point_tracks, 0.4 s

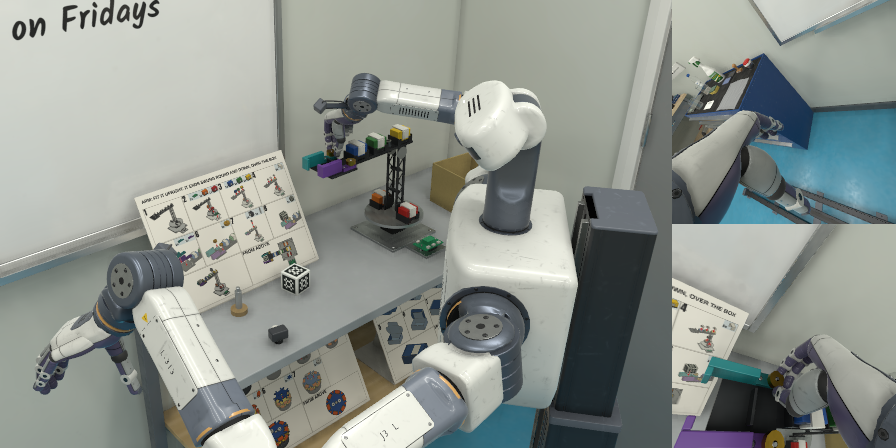R -4 -185 1882, -7 83 55, -41 -52 75, 7, tips 14 34 123, 20 63 126, 5 50 120, -10 43 56, -22 41 51. L -338 220 1053, -1 88 48, 98 10 -16, 96, tips 15 12 123, 21 -106 124, 4 -106 125, -13 -107 122, -28 -104 102. Base. Camera 1039, 1 -87 -48
0: (336.6, 105.0, 1.816)
1: (335.6, 151.6, 1.872)
2: (331.3, 146.7, 1.892)
3: (0.014, 0.034, 0.123)
4: (0.020, 0.063, 0.126)
5: (0.005, 0.050, 0.120)
6: (-0.010, 0.043, 0.056)
7: (-0.022, 0.041, 0.051)
10: (80.8, 309.8, 0.995)
11: (132.7, 385.7, 1.044)
12: (55.4, 374.6, 1.062)
13: (0.015, 0.012, 0.123)
14: (0.021, -0.106, 0.124)
15: (0.004, -0.106, 0.125)
16: (-0.013, -0.107, 0.122)
17: (-0.028, -0.104, 0.102)
base: (0.000, 0.000, 0.000)

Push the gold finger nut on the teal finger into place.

0: (335.5, 105.1, 1.815)
1: (334.0, 151.1, 1.874)
2: (330.7, 147.4, 1.889)
3: (0.025, 0.065, 0.108)
4: (0.020, 0.039, 0.116)
5: (0.005, 0.046, 0.118)
6: (-0.011, 0.042, 0.056)
7: (-0.021, 0.041, 0.051)
10: (78.9, 311.2, 0.995)
11: (131.0, 387.0, 1.044)
12: (53.8, 376.0, 1.062)
